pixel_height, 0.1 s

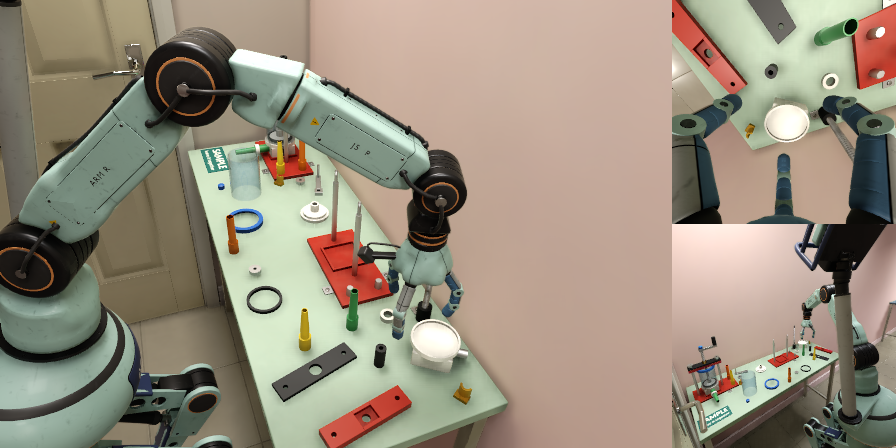R 152 613 576, 0 100 0, 52 0 85, 101, tips 0 -61 147, 50 28 147, -50 28 147. Base. Camera 741, 2 60 80, 100 -3 0

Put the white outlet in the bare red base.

R437316106500525499507t500499499i505502499m495503499 B500500500
